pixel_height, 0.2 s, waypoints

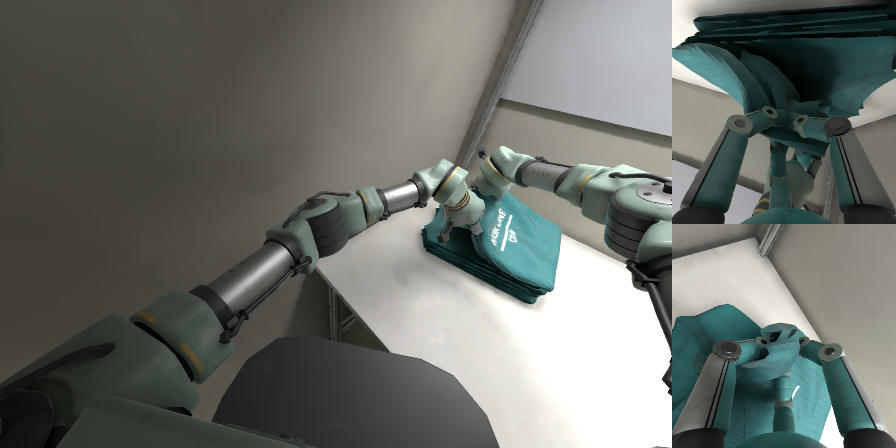R 505 432 606, 48 67 57, 86 -21 -47, 1, tips 0 -14 145, 3 3 140, -6 3 142. L 380 438 449, 66 72 22, -74 57 35, 3, tips 0 9 143, 7 5 140, -1 -11 141. Base. Camera 591, 0 70 72, 100 0 0

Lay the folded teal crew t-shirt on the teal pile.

R484188149501500500520t500526483i477486479m526485477 L464224139500500500519t500478485i471507479m520522477 B500500500
